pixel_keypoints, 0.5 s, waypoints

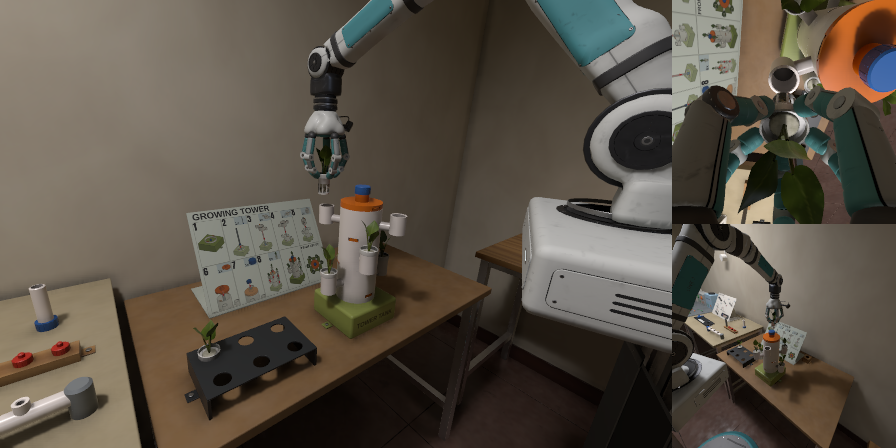R -31 -135 792, -3 96 28, -6 28 -96, 38, tips 0 -27 147, 26 -9 147, 16 23 147, -16 22 147, -26 -8 146. Base. Camera 1254, 5 -95 -30

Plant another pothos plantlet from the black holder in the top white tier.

R491364523491432513490436532t500509497i488504495m494489495r508490495l511502495
